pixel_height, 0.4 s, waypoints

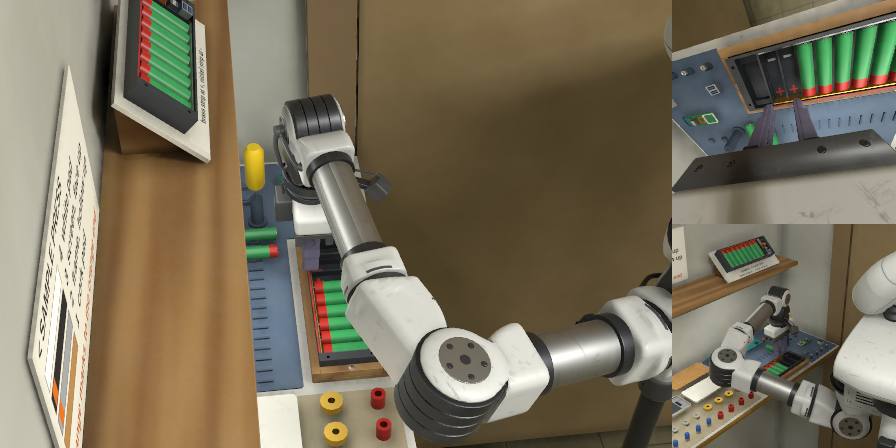R -36 971 991, -4 100 8, 11 9 -99, 27. Camera 1021, 0 68 73, 100 0 0

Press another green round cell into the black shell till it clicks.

R254238037505499509500
